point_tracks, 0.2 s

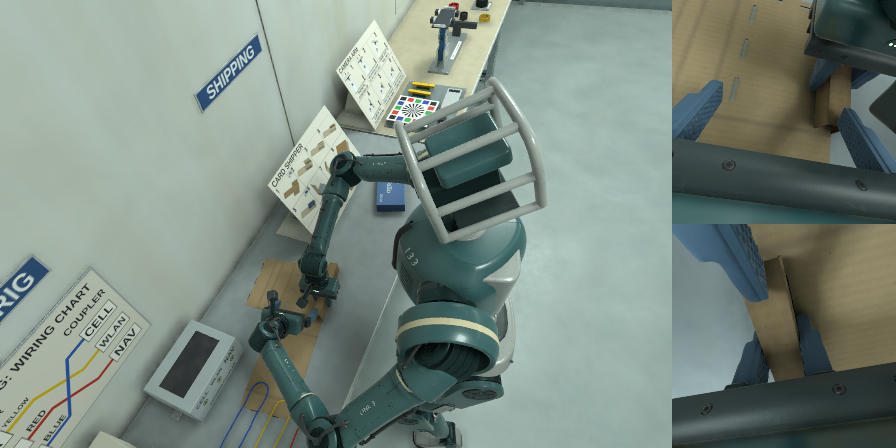R -37 241 1305, 12 62 77, -95 -15 26, 26. L -118 251 1247, 30 -16 94, 95 15 -28, 110. Base. Camera 1168, -12 -62 -77
0: (317.2, 280.5, 1.213)
1: (330.0, 302.0, 1.299)
2: (316.0, 299.0, 1.311)
10: (277.9, 322.9, 1.134)
11: (315.7, 312.0, 1.229)
12: (275.3, 303.2, 1.266)
base: (0.000, 0.000, 0.000)

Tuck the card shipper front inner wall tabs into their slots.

0: (317.3, 280.9, 1.217)
1: (329.8, 302.2, 1.304)
2: (316.5, 299.3, 1.316)
10: (275.2, 328.1, 1.128)
11: (313.2, 319.6, 1.224)
12: (272.9, 309.6, 1.260)
